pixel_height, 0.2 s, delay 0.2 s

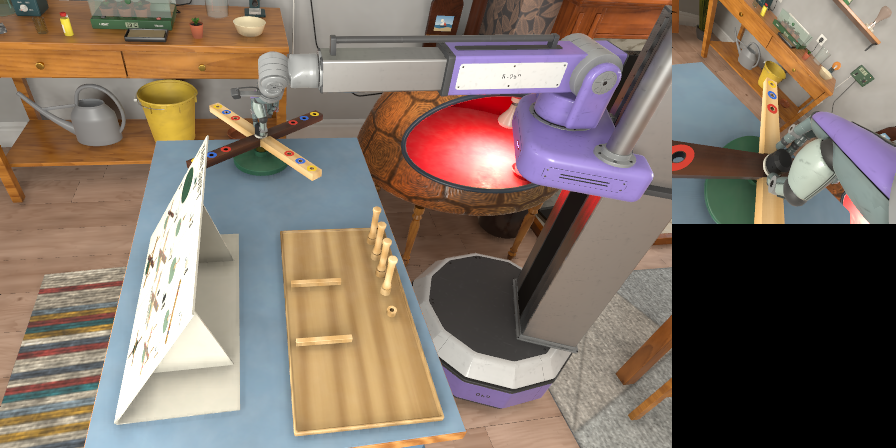R -150 623 1063, 1 100 0, -31 0 95, 34, tips 15 23 122, 24 71 123, 5 71 123, -8 28 65, -17 31 56. Camera 730, 5 67 74, 100 -8 0

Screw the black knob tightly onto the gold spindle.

R260126107499397500502t500499500i500502500m501502500r499502508l499500512
